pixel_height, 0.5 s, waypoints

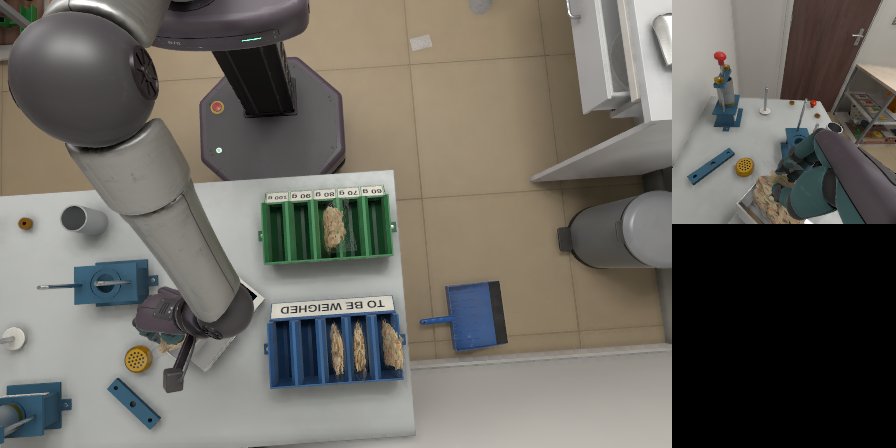R -297 797 -114, -17 89 -43, -94 -1 35, 0, tips 15 39 124, 21 55 125, 3 53 125, -13 50 122, -28 51 109. Base. Camera 1037, 0 99 10, 100 0 0

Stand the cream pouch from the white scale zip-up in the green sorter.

R155339299500500500499t500503499i501497499m500498499r500500500l500500500 B500500500
